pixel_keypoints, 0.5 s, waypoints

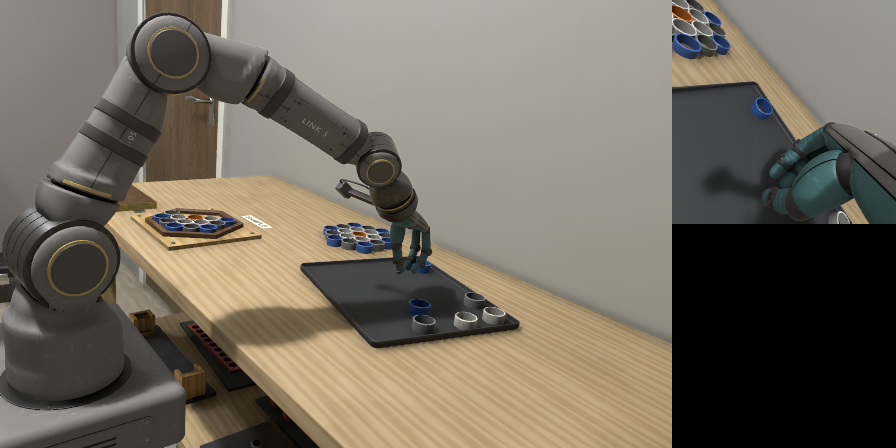R 117 70 929, -9 95 29, 78 -11 61, 10, tips 12 28 104, 18 51 105, 3 51 105. Base. Camera 374, 10 -95 -28

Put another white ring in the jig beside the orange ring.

R652503399629617402646613402t500500500i500500500m500500500 B500500500
